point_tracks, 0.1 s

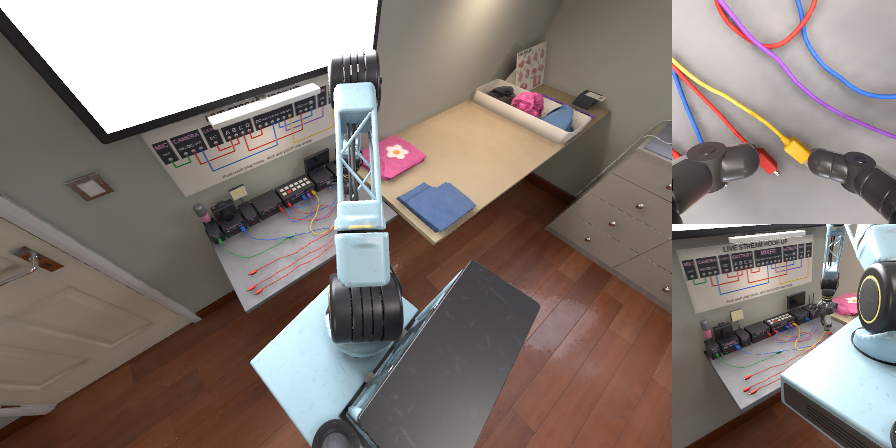R 61 -115 1251, 0 58 81, -8 -81 58, 36, tips 0 -31 158, 30 125 157, 0 29 160, -30 125 157. Base. Camera 994, 0 -58 -81
0: (347.9, 183.6, 1.154)
1: (347.4, 204.6, 1.235)
2: (346.3, 196.3, 1.267)
3: (0.000, -0.031, 0.158)
4: (0.030, 0.125, 0.157)
5: (0.000, 0.029, 0.160)
6: (-0.030, 0.125, 0.157)
base: (0.000, 0.000, 0.000)

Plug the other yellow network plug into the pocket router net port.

0: (348.0, 187.1, 1.172)
1: (347.2, 207.7, 1.253)
2: (347.0, 198.9, 1.287)
3: (0.000, -0.033, 0.159)
4: (0.030, 0.124, 0.157)
5: (0.000, 0.030, 0.160)
